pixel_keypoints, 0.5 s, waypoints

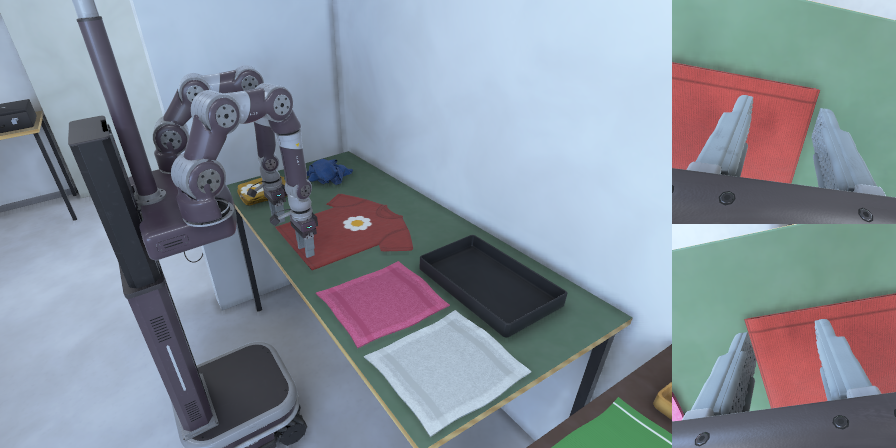R -99 81 1394, 7 86 51, -48 -42 77, 50. L -218 -31 1592, 8 85 52, -48 -42 76, 50. Base. Camera 1629, -7 -85 -52

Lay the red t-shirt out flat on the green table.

R468508519476561518468546518 L438463514439498513446510514 B500500500
